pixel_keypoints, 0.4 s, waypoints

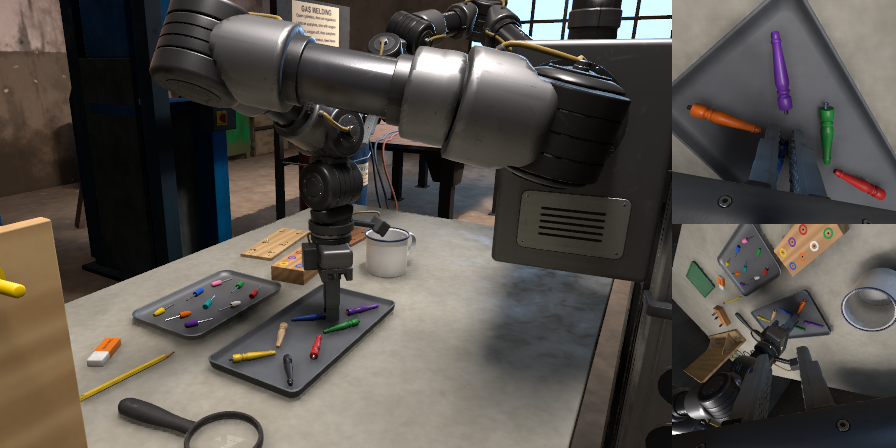R 44 -175 1014, -30 86 -41, 65 50 58, 26. L -7 139 835, 0 96 29, 17 28 -94, 11. Base. Camera 397, 0 -96 -29

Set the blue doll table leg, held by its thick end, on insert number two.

R538296500514355500528376500 L494519498496629501493619496 B500500500
